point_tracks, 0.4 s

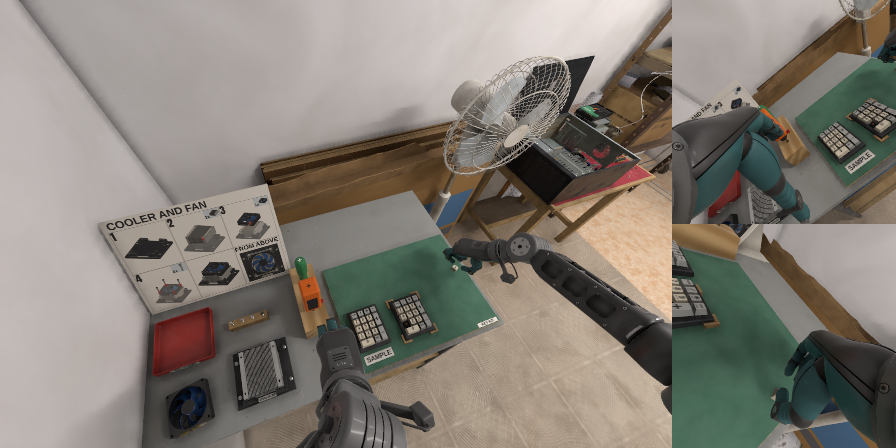R 377 131 837, 1 60 80, -75 -53 40, 11, tips 17 29 106, 17 65 108, 7 44 74, -10 40 66. L 16 255 497, 0 59 81, 23 78 -58, 96, tips 15 12 123, 21 -106 124, 4 -106 125, -13 -107 122. Base. Camera 800, 0 -59 -81
0: (471.5, 244.4, 0.741)
1: (460.7, 267.8, 0.831)
2: (451.5, 262.0, 0.843)
3: (0.017, 0.029, 0.106)
4: (0.017, 0.065, 0.108)
5: (0.007, 0.044, 0.074)
6: (-0.010, 0.040, 0.066)
10: (345.4, 346.2, 0.401)
11: (351.8, 396.7, 0.464)
12: (336.1, 328.8, 0.531)
13: (0.015, 0.012, 0.123)
14: (0.021, -0.106, 0.124)
15: (0.004, -0.106, 0.125)
16: (-0.013, -0.107, 0.122)
base: (0.000, 0.000, 0.000)

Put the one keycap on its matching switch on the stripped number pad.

0: (472.7, 243.9, 0.757)
1: (461.7, 266.9, 0.847)
2: (453.1, 260.6, 0.861)
10: (345.2, 346.2, 0.401)
11: (351.5, 396.8, 0.464)
12: (335.9, 328.9, 0.531)
